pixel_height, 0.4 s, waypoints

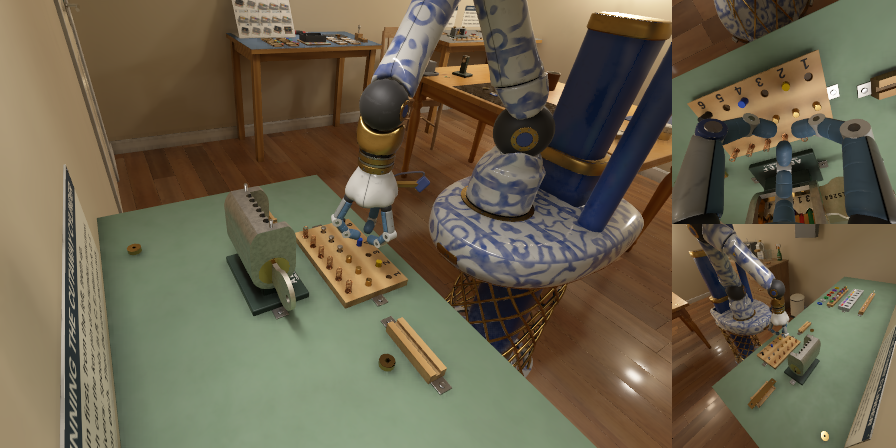R 85 429 570, 0 100 1, -36 1 -93, 19, tips 0 -17 132, 15 9 133, -15 9 132. Base. Camera 514, 4 58 82, 100 -7 0

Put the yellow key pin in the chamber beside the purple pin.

R379257035500501499499t500500500i500499499m500500499 B500500500
